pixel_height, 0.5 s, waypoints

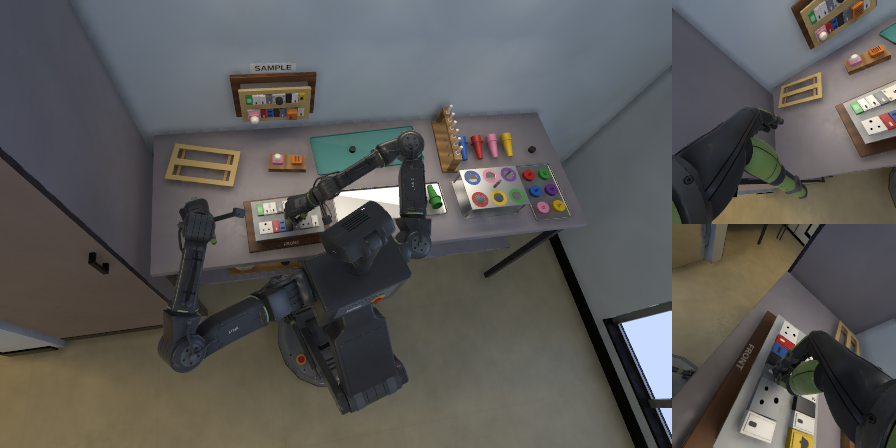R -3 1298 614, -2 100 0, -99 -2 -16, 0, tips 15 40 125, 24 48 125, 6 48 124, -10 41 60, -22 40 55. L -256 1071 487, 0 100 0, 41 0 -91, 96, tips 15 12 123, 21 -106 124, 4 -106 125, -13 -107 122, -28 -104 102. Base. Camera 1377, 10 90 42, 99 -11 0

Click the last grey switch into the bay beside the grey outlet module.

R295223058500500499500t501513495i498496498m500496498r500502497l500501497 L207222306 B500500500
